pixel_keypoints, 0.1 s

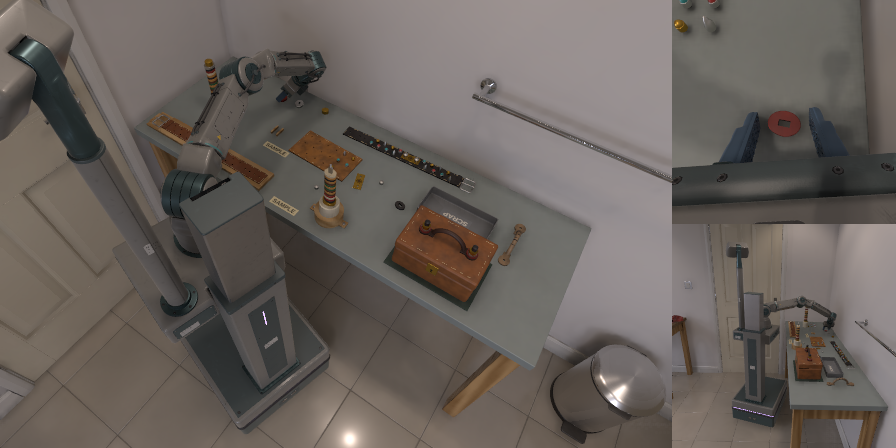R -199 -494 1657, -56 22 80, 47 -72 52, 50. Base. Camera 1118, 3 -57 -82

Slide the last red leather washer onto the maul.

R461287508441316508451301507 B500500500
